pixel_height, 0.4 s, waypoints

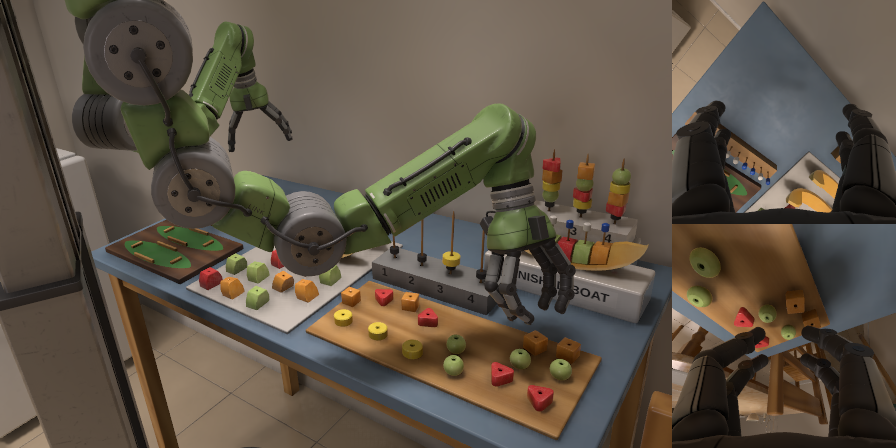R 251 484 693, 15 92 -36, 93 0 38, 40, tips 18 -28 146, 18 28 146, -18 28 146, -18 -28 146. L -228 408 1408, 8 98 19, 99 -10 7, 126, tips 18 74 147, 18 -74 147, -18 -74 147, -18 74 147. Base. Camera 583, -3 43 90, 100 8 0

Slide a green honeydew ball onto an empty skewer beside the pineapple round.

R564345065500518500499t500500500i500500500m500500500r500501500 L259137175 B500500500
